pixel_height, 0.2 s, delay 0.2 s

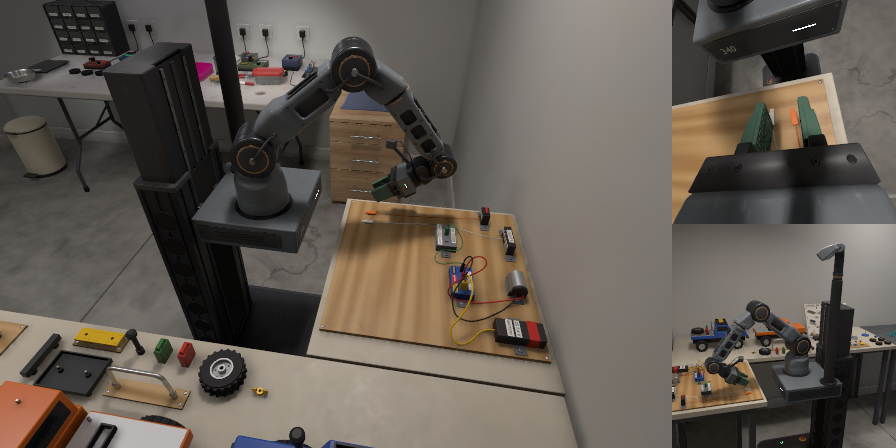R 114 625 917, -83 55 8, 16 10 98, 34. Base. Camera 707, 0 63 78, 100 1 0

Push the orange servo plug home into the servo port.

R374197058512489510500 B500500500
